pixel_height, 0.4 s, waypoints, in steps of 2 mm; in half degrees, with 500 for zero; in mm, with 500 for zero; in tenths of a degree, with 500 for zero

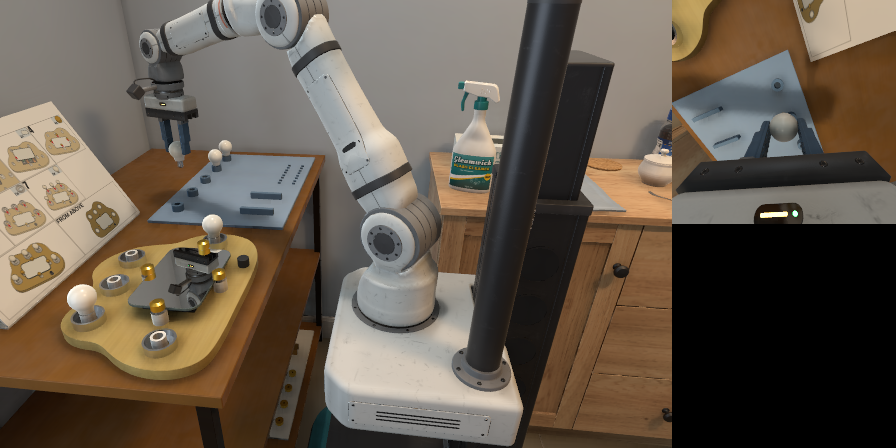R -374 331 1029, -1 100 0, -92 -1 40, 37. Base. Camera 1261, 0 46 89, 100 0 0

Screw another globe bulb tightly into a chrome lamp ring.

R156164466499422500491 B500500500
